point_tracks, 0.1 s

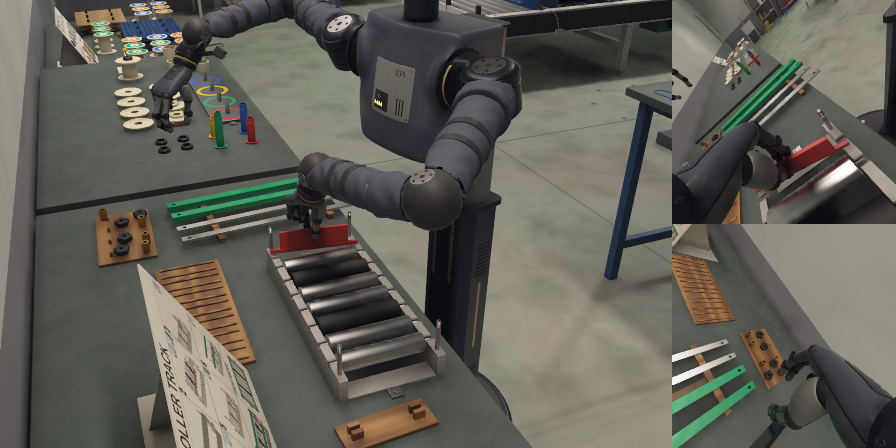R -389 -247 1685, 2 87 48, -64 38 -67, 42, tips 15 18 125, 24 75 126, 6 75 126, -10 40 66, -21 39 59. L -48 20 1487, 1 87 49, 28 47 -84, 1, tips 14 -40 125, 24 -55 126, 6 -56 125, -10 -40 63, -21 -40 56. Base. Camera 830, -2 -87 -49
0: (169.6, 74.2, 1.627)
1: (186.1, 118.6, 1.705)
2: (166.0, 125.8, 1.664)
3: (0.015, 0.018, 0.125)
4: (0.024, 0.075, 0.126)
5: (0.006, 0.075, 0.126)
6: (-0.010, 0.040, 0.066)
7: (-0.021, 0.039, 0.059)
10: (311.0, 182.0, 1.428)
11: (313.9, 234.3, 1.478)
12: (311.4, 229.8, 1.495)
13: (0.014, -0.040, 0.125)
14: (0.024, -0.055, 0.126)
15: (0.006, -0.056, 0.125)
16: (-0.010, -0.040, 0.063)
17: (-0.021, -0.040, 0.056)
base: (0.000, 0.000, 0.000)

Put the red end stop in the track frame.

0: (169.7, 74.1, 1.626)
1: (186.1, 118.6, 1.705)
2: (166.1, 125.7, 1.664)
3: (0.015, 0.017, 0.125)
5: (0.006, 0.076, 0.126)
10: (308.9, 175.9, 1.419)
11: (312.0, 228.7, 1.470)
12: (309.3, 224.3, 1.486)
13: (0.017, -0.061, 0.116)
14: (0.021, -0.043, 0.121)
15: (0.005, -0.046, 0.121)
16: (-0.010, -0.040, 0.061)
17: (-0.020, -0.041, 0.055)
